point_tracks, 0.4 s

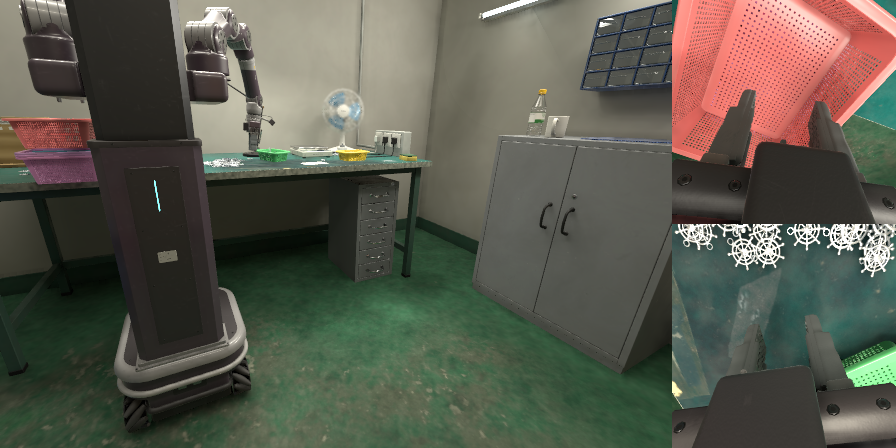R -406 -370 1489, -10 97 22, -43 -24 87, 39. L -919 -433 1059, -1 95 32, 79 -18 58, 50. Base. Camera 963, 2 -95 -32
0: (252.5, 121.5, 1.463)
1: (252.8, 147.3, 1.464)
2: (250.5, 147.0, 1.515)
10: (60.4, 59.3, 1.021)
11: (82.7, 98.5, 1.079)
12: (56.3, 97.4, 1.038)
base: (0.000, 0.000, 0.000)

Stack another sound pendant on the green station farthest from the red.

0: (244.9, 122.0, 1.461)
1: (248.8, 147.9, 1.466)
2: (239.6, 147.5, 1.492)
10: (60.4, 59.3, 1.021)
11: (82.7, 98.5, 1.080)
12: (56.4, 97.4, 1.039)
